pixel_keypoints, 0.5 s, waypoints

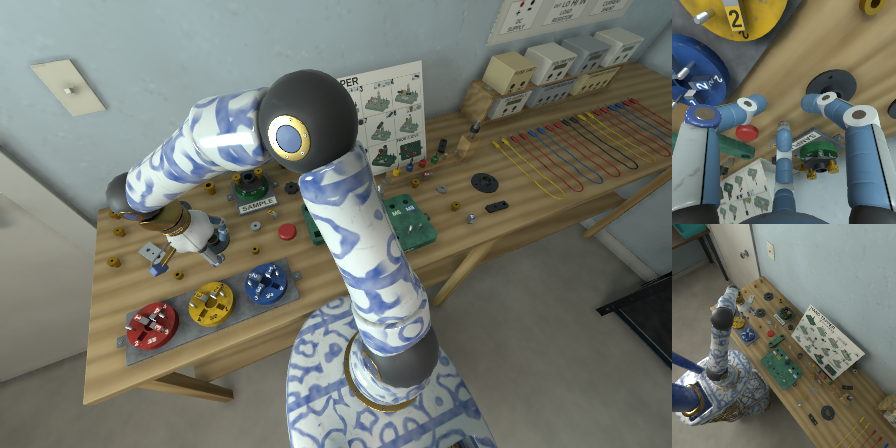R -284 55 666, 9 39 92, -56 -74 37, 40, tips 0 -28 146, 24 14 147, -24 14 147. Base. Head -22 55. Camera 675, 0 -57 -82

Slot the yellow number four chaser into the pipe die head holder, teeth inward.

R387440610405498579416473578i500500500m500500500 B500500500
